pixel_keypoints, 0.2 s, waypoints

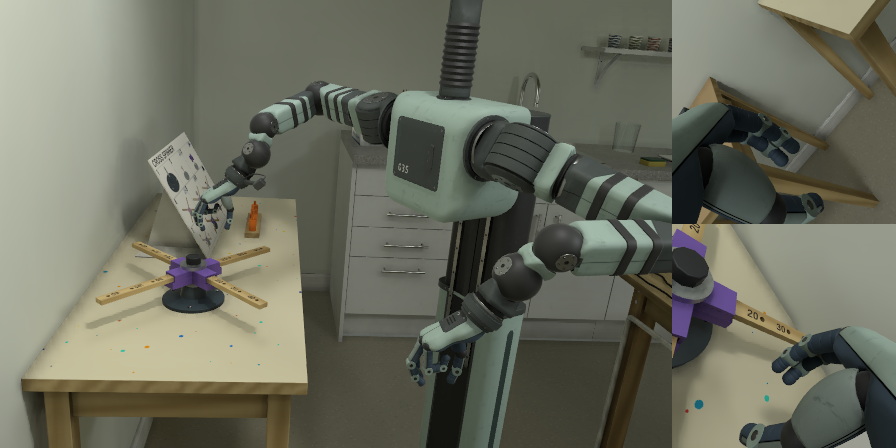R -295 4 1469, -7 95 31, -96 2 -28, 45, tips 13 10 104, 20 68 105, 5 69 105, -9 34 55. L 154 235 931, -6 95 31, 100 4 5, 34, tips 12 -16 104, 20 -63 106, 5 -63 105, -8 -34 56. Base. Camera 620, 7 -95 -31

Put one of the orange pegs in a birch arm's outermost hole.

R386424535397493534374494533t499499500i500500500m500500500r500500500 L607621499616727500580725499t500500500r500500499 B500500500
